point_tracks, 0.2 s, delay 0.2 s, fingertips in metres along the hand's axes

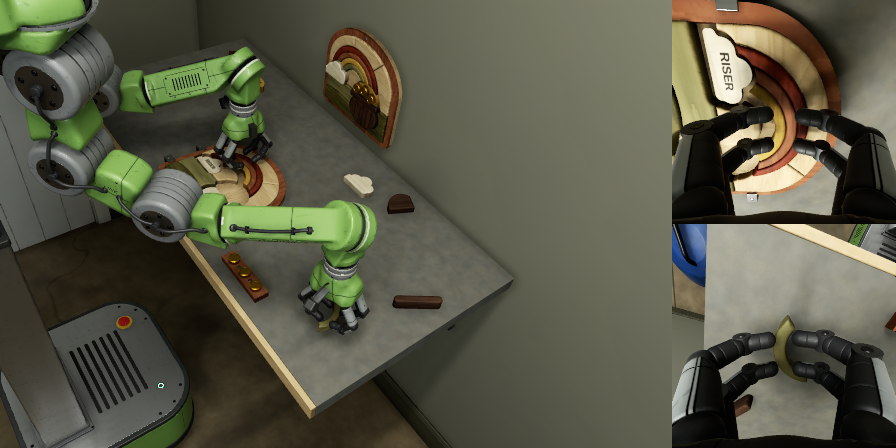R -9 177 1129, -10 69 72, -83 -46 32, 14, tips 18 -15 130, 18 15 131, -18 16 131, -18 -14 131. L -222 -150 1431, -10 69 72, 79 -39 48, 19, tips 18 17 130, 18 -18 131, -18 -18 131, -18 18 131. Base. Camera 984, 10 -69 -72
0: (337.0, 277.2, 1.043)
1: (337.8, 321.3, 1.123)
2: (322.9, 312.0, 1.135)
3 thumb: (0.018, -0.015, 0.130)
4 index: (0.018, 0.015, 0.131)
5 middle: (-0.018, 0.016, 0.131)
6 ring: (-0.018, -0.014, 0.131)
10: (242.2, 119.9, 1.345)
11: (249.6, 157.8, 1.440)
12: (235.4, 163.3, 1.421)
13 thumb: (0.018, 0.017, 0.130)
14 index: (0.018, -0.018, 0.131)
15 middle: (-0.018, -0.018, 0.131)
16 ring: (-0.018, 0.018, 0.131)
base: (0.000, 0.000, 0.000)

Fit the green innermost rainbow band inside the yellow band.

0: (320.8, 229.2, 1.117)
1: (319.8, 271.2, 1.201)
2: (310.5, 268.0, 1.204)
3 thumb: (0.018, -0.009, 0.127)
4 index: (0.018, 0.004, 0.125)
5 middle: (-0.018, 0.005, 0.125)
6 ring: (-0.018, -0.002, 0.125)
10: (240.7, 91.7, 1.411)
11: (250.3, 128.0, 1.512)
12: (231.9, 136.5, 1.481)
13 thumb: (0.018, 0.027, 0.131)
14 index: (0.018, -0.027, 0.131)
15 middle: (-0.018, -0.027, 0.131)
16 ring: (-0.018, 0.027, 0.131)
